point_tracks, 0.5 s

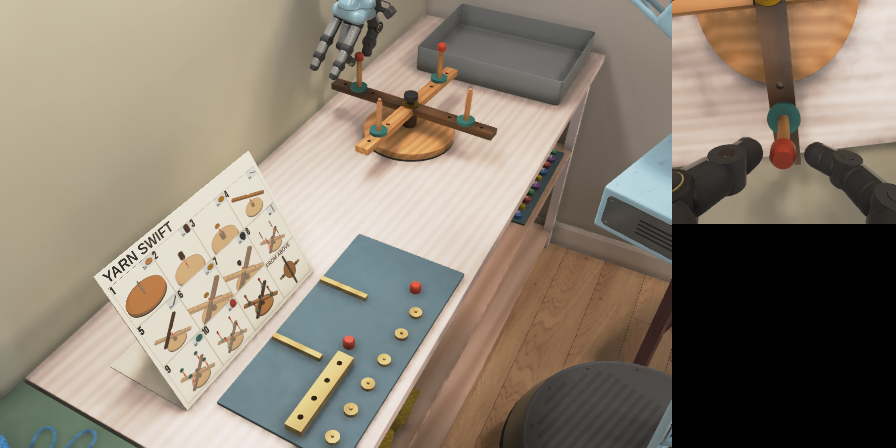R 56 -420 1730, 2 71 70, -67 53 -52, 34, tips 0 -30 176, 30 124 158, 0 27 178, -30 125 157. Base. Camera 1006, -1 -76 -65
0: (357.8, 7.0, 1.646)
1: (365.0, 47.9, 1.744)
2: (350.6, 56.8, 1.716)
3: (0.000, -0.030, 0.176)
4: (0.030, 0.124, 0.158)
5: (0.000, 0.027, 0.178)
6: (-0.030, 0.125, 0.157)
base: (0.000, 0.000, 0.000)

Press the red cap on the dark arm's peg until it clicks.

0: (357.7, 7.9, 1.648)
1: (363.0, 49.9, 1.742)
2: (352.4, 56.4, 1.721)
3: (0.000, -0.021, 0.176)
4: (0.030, 0.124, 0.157)
5: (0.000, 0.019, 0.178)
